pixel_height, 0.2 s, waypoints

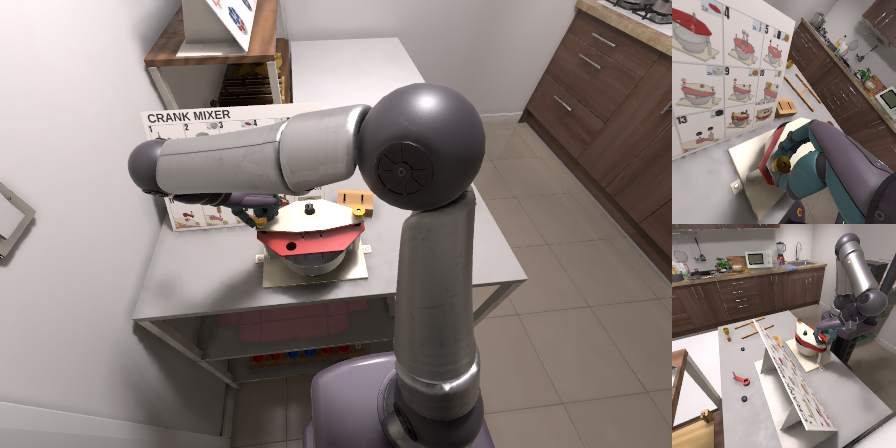R -160 476 394, 0 100 0, 79 0 61, 18, tips 14 29 124, 24 59 125, 7 64 125, -10 43 56, -22 42 51. Base. Camera 634, 0 78 62, 100 0 0

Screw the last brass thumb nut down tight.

R259218158499507500485t508530488i497486494m498485493r501500500l500500500 B500500499
